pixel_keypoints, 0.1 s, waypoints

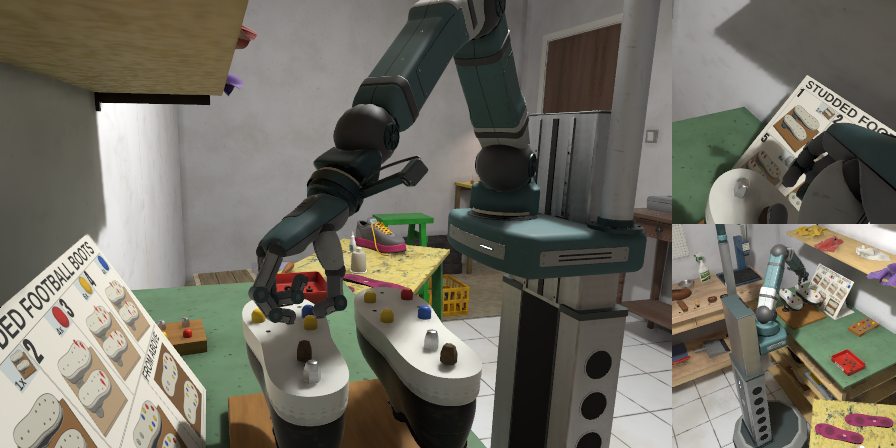R -31 101 483, 9 99 -9, -84 3 -55, 10, tips 17 29 106, 18 65 108, 6 43 74. Base. Camera 409, 1 -98 -19

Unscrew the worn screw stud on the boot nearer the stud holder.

R457490555484654493451658504t500499500i500501500m500500500 B500500500
